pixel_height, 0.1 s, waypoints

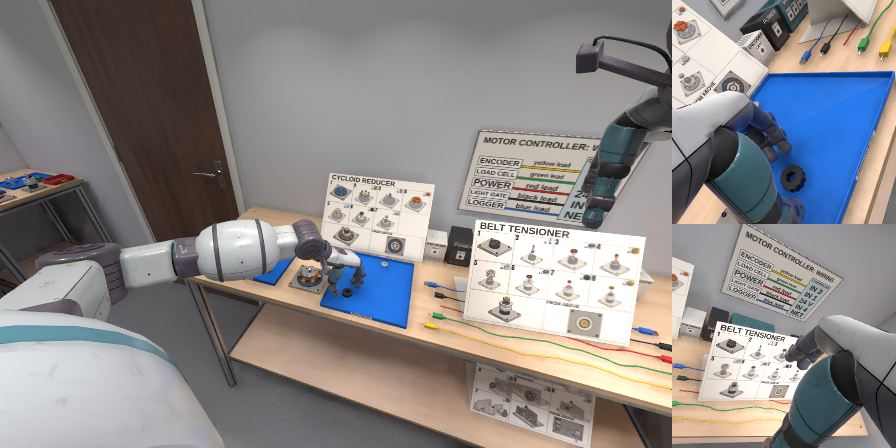R 400 180 365, 0 100 0, 66 0 75, 119, tips 21 -13 152, 30 130 154, 6 130 155. L 32 620 618, 1 100 1, -83 1 -56, 58, tips 21 -19 153, 34 -97 155, 9 -97 155. Camera 663, 0 53 85, 100 0 0

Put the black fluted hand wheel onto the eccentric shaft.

R595198482500500500500 L345286039500500500489t500495500i500508500m500507500
